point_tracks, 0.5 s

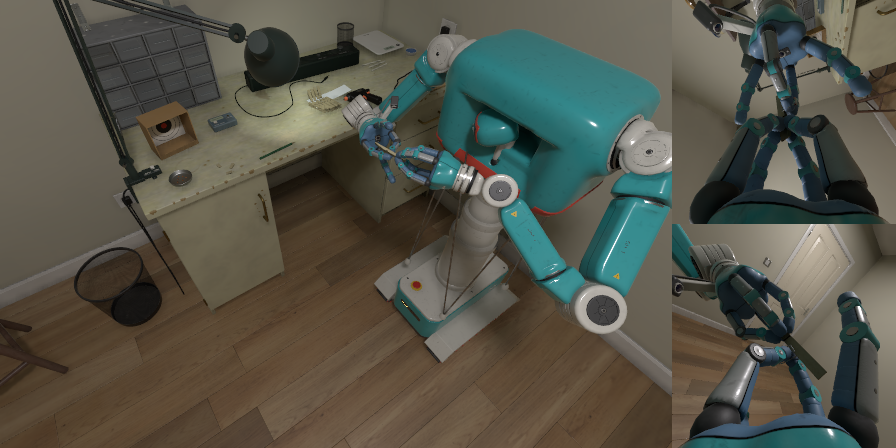R 125 -159 815, 31 66 -68, -94 33 -10, 0, tips 0 1 118, 75 0 122, 0 7 123, -75 0 122. L 145 -147 792, -89 -37 26, 16 28 95, 3, tips 0 8 122, 5 0 122, 0 -8 122, -5 0 123. Camera 1540, 1 -64 -77
0: (370.0, 128.2, 0.896)
1: (393.7, 152.2, 0.816)
2: (385.6, 154.9, 0.814)
3: (0.000, 0.001, 0.118)
4: (0.075, 0.000, 0.122)
5: (0.000, 0.007, 0.123)
6: (-0.075, 0.000, 0.122)
10: (453.0, 174.7, 0.761)
11: (400.2, 159.1, 0.803)
12: (400.3, 154.4, 0.781)
13: (0.000, 0.008, 0.122)
14: (0.005, 0.000, 0.122)
15: (0.000, -0.008, 0.122)
16: (-0.005, 0.000, 0.123)

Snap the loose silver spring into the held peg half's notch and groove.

0: (358.7, 132.2, 0.893)
1: (391.3, 150.1, 0.816)
2: (384.5, 155.1, 0.813)
3: (0.000, 0.014, 0.108)
4: (0.076, 0.000, 0.122)
5: (0.000, -0.024, 0.098)
6: (-0.076, 0.000, 0.122)
10: (453.1, 174.9, 0.761)
11: (400.2, 159.2, 0.801)
12: (400.3, 155.1, 0.782)
13: (-0.001, -0.017, 0.103)
14: (-0.025, -0.003, 0.097)
15: (-0.001, 0.029, 0.086)
16: (0.030, -0.002, 0.090)
